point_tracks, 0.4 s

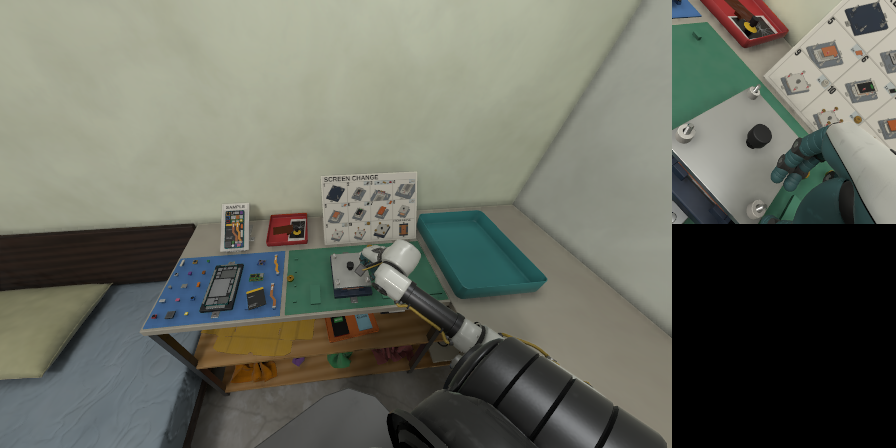R 110 160 750, 0 73 69, -35 -64 68, 28, tips 15 25 125, 23 68 126, 7 69 126, -10 40 66, -21 39 59. Base. Head -32 40. Camera 696, 1 -76 -65
0: (372.0, 247.6, 0.667)
1: (371.3, 276.7, 0.733)
2: (364.8, 265.4, 0.766)
3: (0.015, 0.025, 0.125)
4: (0.023, 0.068, 0.126)
5: (0.007, 0.069, 0.126)
6: (-0.010, 0.040, 0.066)
7: (-0.021, 0.039, 0.059)
base: (0.000, 0.000, 0.000)
head: (-0.551, 0.698)

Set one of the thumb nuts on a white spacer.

0: (379.6, 232.5, 0.734)
1: (377.9, 261.4, 0.796)
2: (372.8, 250.8, 0.833)
3: (0.015, 0.024, 0.125)
4: (0.023, 0.070, 0.126)
5: (0.007, 0.070, 0.126)
head: (-0.548, 0.698)
